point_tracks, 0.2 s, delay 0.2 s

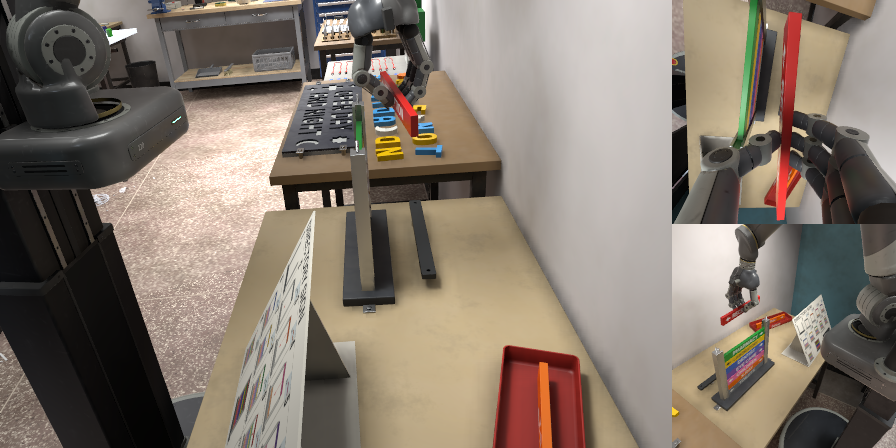R 104 -227 910, 22 83 51, 97 -25 -2, 5, tips 0 -15 174, 30 14 177, 0 14 177, -30 14 177. Base. Camera 623, -9 -87 -48
0: (382.5, 22.5, 0.849)
1: (387.6, 95.0, 0.910)
2: (401.8, 91.3, 0.909)
3: (0.000, -0.015, 0.174)
4: (0.030, 0.014, 0.177)
5: (0.000, 0.014, 0.177)
6: (-0.030, 0.014, 0.177)
base: (0.000, 0.000, 0.000)

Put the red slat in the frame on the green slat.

0: (342.8, 22.3, 0.914)
1: (351.2, 89.6, 0.975)
2: (361.7, 87.3, 0.973)
3: (0.000, 0.013, 0.158)
4: (0.030, 0.000, 0.171)
5: (0.000, -0.003, 0.170)
6: (-0.030, -0.002, 0.170)
